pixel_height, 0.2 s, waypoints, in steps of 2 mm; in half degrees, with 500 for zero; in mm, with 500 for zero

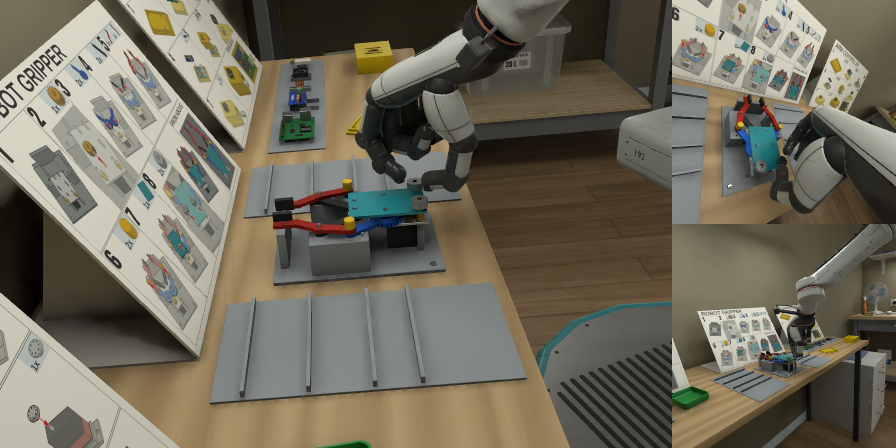R 60 392 758, -2 100 2, -79 -3 62, 9, tips 24 45 154, 25 89 157, 9 62 105, -14 57 93, -30 56 84. Camera 1255, -4 50 87, 100 9 0

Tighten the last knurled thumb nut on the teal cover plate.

R415183433499467500499t500500500i500500500m500500500r500500500l501500499
